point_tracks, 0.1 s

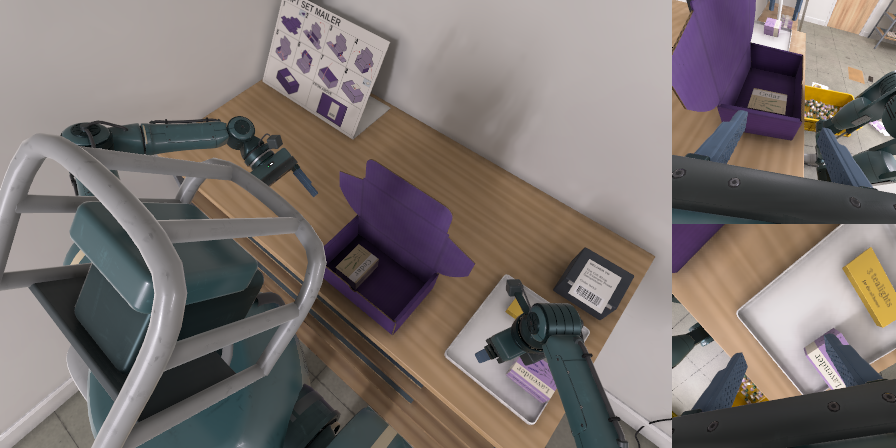R 332 246 848, -4 44 90, 92 -34 21, 88. L -86 -48 981, 64 76 8, -68 62 -38, 80. Base. Camera 1811, -2 -55 -84
0: (527.5, 333.8, 0.740)
1: (477.8, 356.9, 0.837)
2: (523.0, 335.3, 0.859)
10: (263.8, 162.2, 0.971)
11: (282.1, 215.5, 0.962)
12: (313.2, 189.4, 1.000)
base: (0.000, 0.000, 0.000)

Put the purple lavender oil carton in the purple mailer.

0: (565.4, 344.0, 0.732)
1: (514.4, 373.5, 0.822)
2: (549.3, 339.7, 0.857)
10: (264.0, 162.2, 0.972)
11: (282.3, 215.5, 0.962)
12: (313.3, 189.4, 1.000)
